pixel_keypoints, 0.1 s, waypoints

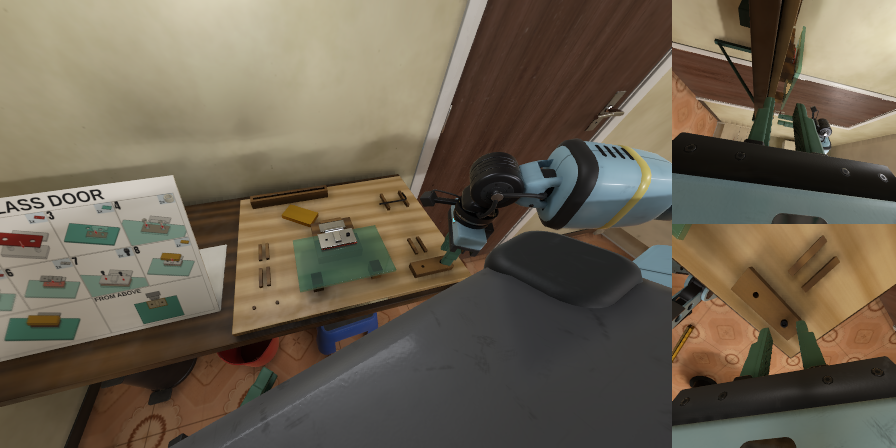R 258 68 521, -1 67 74, 28 -71 65, 30. L -122 275 399, 40 -68 61, -1 -67 -74, 24. Base. Head -27 48. Camera 1366, 0 -67 -74

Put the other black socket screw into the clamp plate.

R631491505609556505609531504 L383859500 B500500500 E501500
